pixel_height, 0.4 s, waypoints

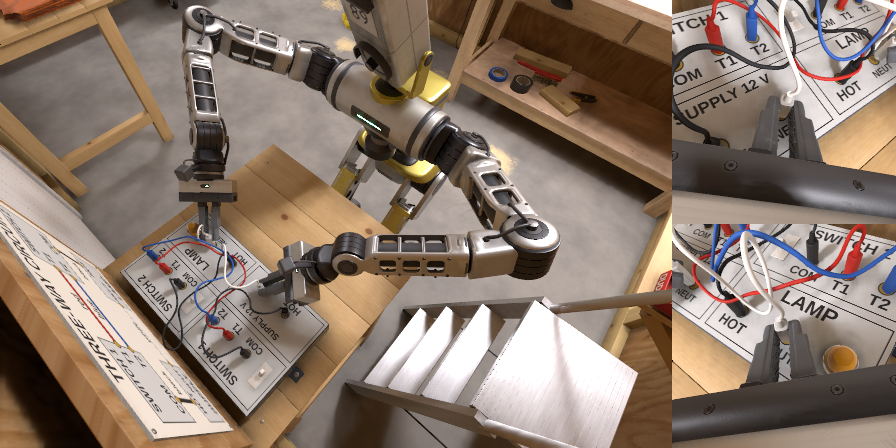R -252 668 354, 0 61 -80, -100 0 -1, 11. L -120 670 236, -79 61 -9, -11 0 99, 11. Base. Camera 737, 3 86 50, 100 -4 0

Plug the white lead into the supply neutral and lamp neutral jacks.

R211238050502499500489 L265289050499500499489 B500500500
